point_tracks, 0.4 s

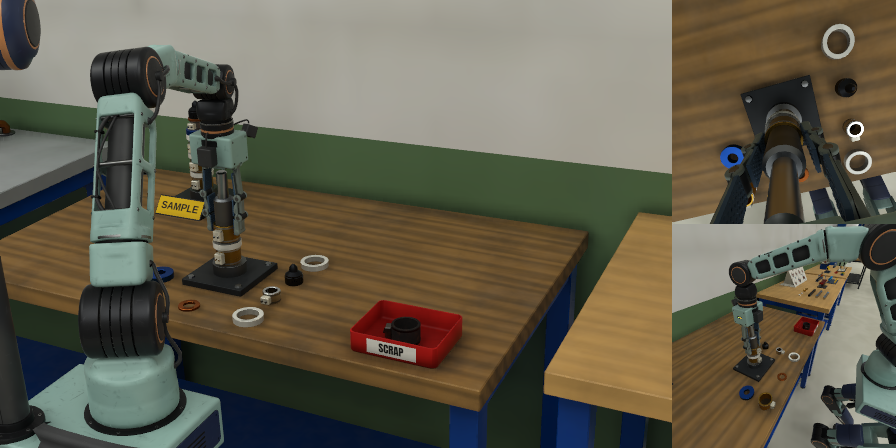R -218 -6 1875, 4 92 38, 89 14 -44, 49. Base. Camera 818, -4 -92 -38
0: (219.4, 162.4, 1.829)
1: (210.1, 217.6, 1.890)
2: (239.4, 222.5, 1.860)
base: (0.000, 0.000, 0.000)

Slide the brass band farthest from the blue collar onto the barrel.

0: (219.5, 163.8, 1.831)
1: (211.7, 219.2, 1.890)
2: (238.0, 223.6, 1.862)
